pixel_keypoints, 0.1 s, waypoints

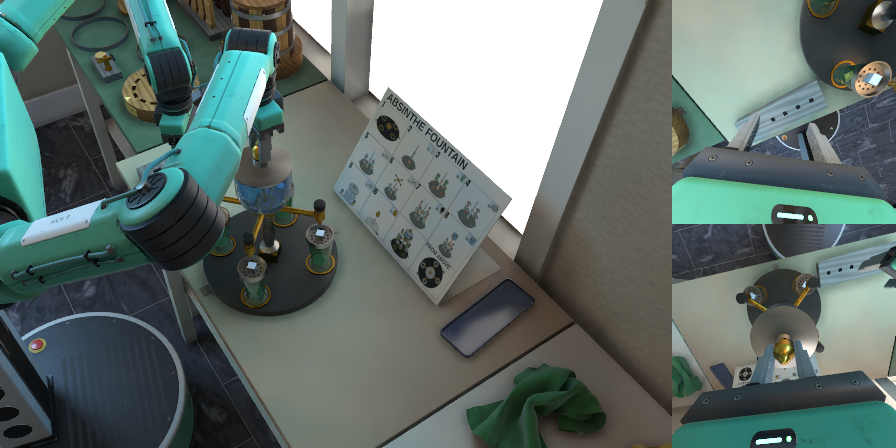R -137 -134 1231, -2 65 76, -53 -65 55, 28. L -320 -155 1450, -1 65 76, -6 76 -65, 70. Base. Camera 1174, 1 -65 -76

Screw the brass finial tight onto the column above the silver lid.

R419309500420399500429377499 L341324500345412500354369500 B500500500
